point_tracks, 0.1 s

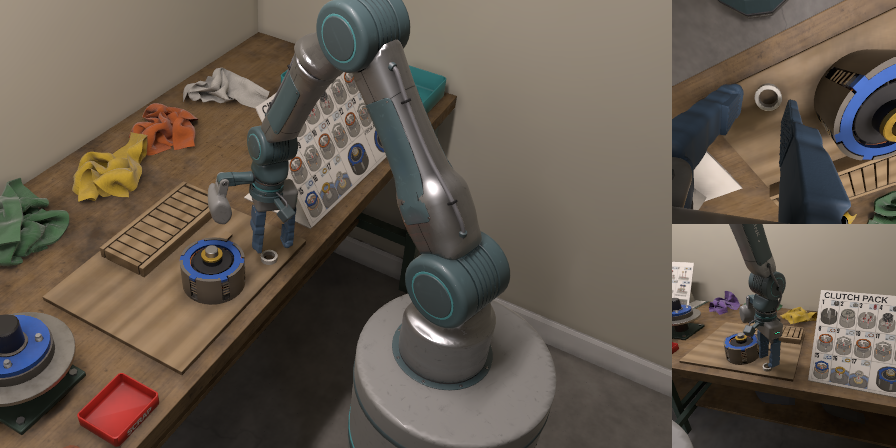R -157 42 1552, -15 78 61, -93 10 -36, 46. Base. Camera 1108, 5 -76 -65
0: (265.0, 197.0, 1.478)
1: (274.9, 241.3, 1.563)
2: (244.2, 244.8, 1.540)
base: (0.000, 0.000, 0.000)

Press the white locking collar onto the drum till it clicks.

0: (264.8, 198.0, 1.479)
1: (274.8, 242.1, 1.564)
2: (244.1, 245.7, 1.541)
